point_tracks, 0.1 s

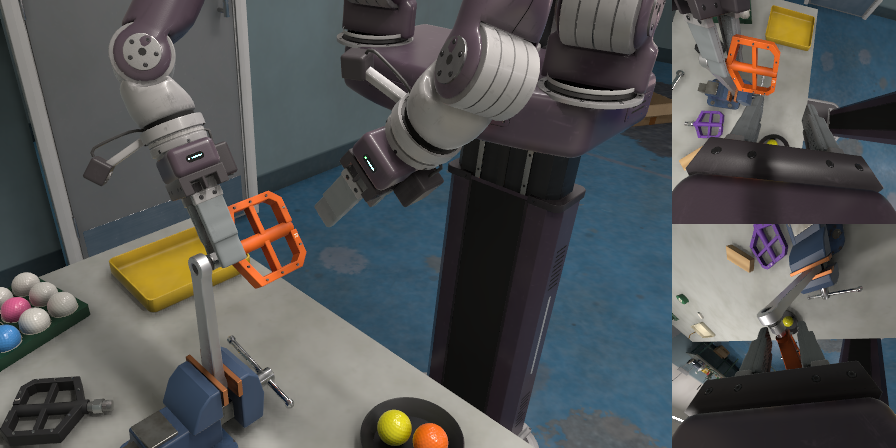R -123 32 653, 36 92 15, -41 1 91, 37. L 16 -25 637, -45 42 78, 72 -35 60, 55. Base. Camera 614, 1 -86 -51
0: (181.2, 150.2, 0.635)
1: (230.6, 252.3, 0.627)
2: (218.5, 250.8, 0.679)
10: (411.3, 141.0, 0.542)
11: (373.3, 189.0, 0.659)
12: (324.4, 211.4, 0.614)
base: (0.000, 0.000, 0.000)

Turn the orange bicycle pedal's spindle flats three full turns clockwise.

0: (195.0, 146.7, 0.605)
1: (231.1, 259.2, 0.624)
2: (214.3, 244.2, 0.673)
10: (411.1, 141.4, 0.542)
11: (373.0, 189.4, 0.659)
12: (324.0, 211.8, 0.613)
